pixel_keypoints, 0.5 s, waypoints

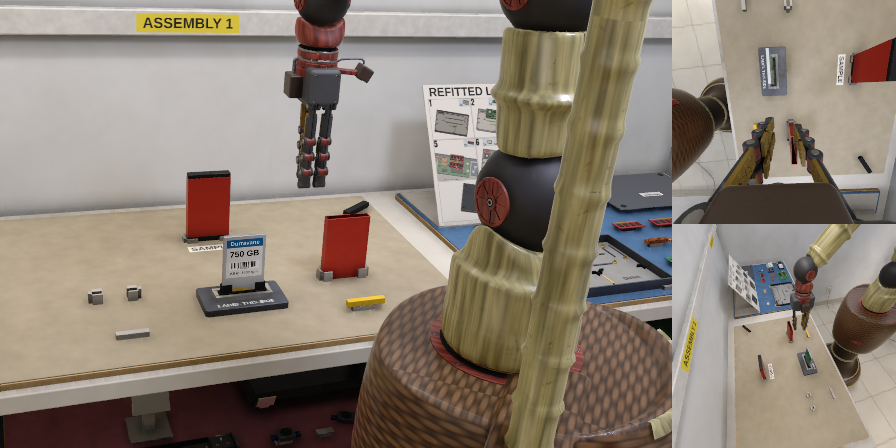R -47 -87 1386, -9 91 40, -36 -40 84, 30. Base. Camera 705, 8 -91 -40

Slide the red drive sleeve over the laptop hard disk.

R517342547515449547506435543 B500500500
